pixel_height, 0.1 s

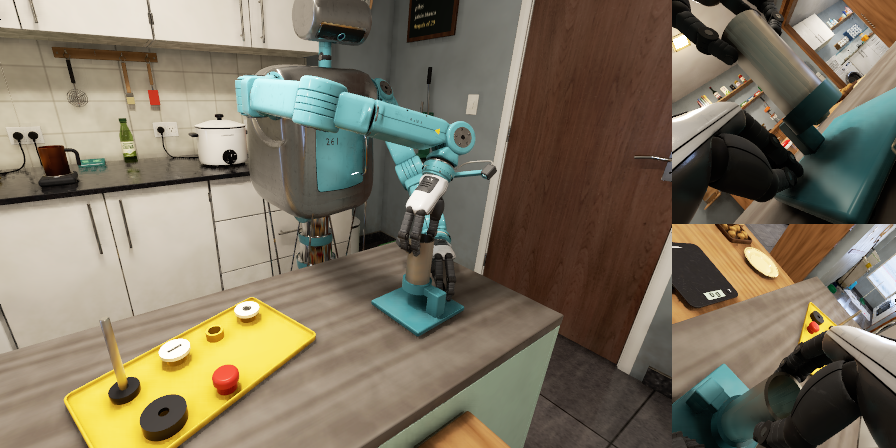R 176 284 622, 0 100 0, -72 0 -69, 44, tips 14 16 124, 23 75 125, 6 75 125. L 237 410 635, -2 78 -62, 2 62 78, 0, tips 13 -48 122, 22 -51 126, 4 -51 126. Base. Camera 437, 0 36 93, 100 -1 0

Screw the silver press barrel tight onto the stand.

R420244152501499500502t500499500i500501500m500501500 L441295020501500500500t503501501i499508497m501505498 B500500500
